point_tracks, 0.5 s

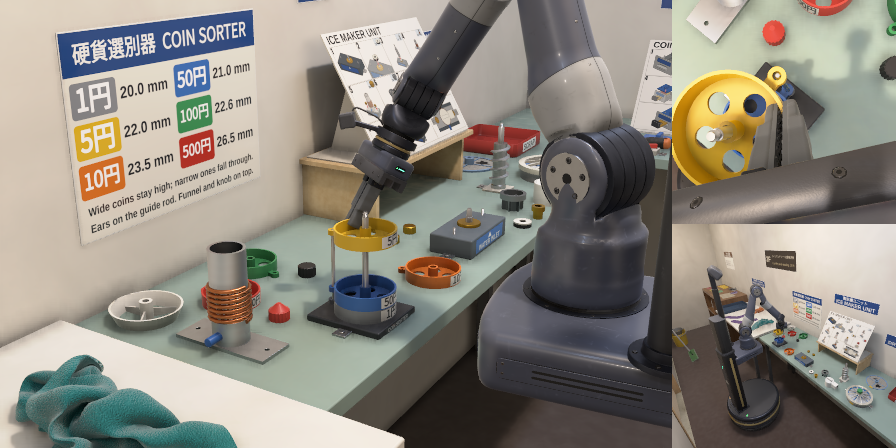R 30 -8 1331, -45 88 15, -36 -33 87, 2. Base. Camera 586, -1 -94 -33
0: (388.0, 151.4, 1.313)
1: (356.4, 220.1, 1.321)
2: (351.1, 215.6, 1.341)
base: (0.000, 0.000, 0.000)

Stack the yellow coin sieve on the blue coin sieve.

0: (387.5, 192.3, 1.336)
1: (356.0, 259.3, 1.346)
2: (351.4, 254.7, 1.363)
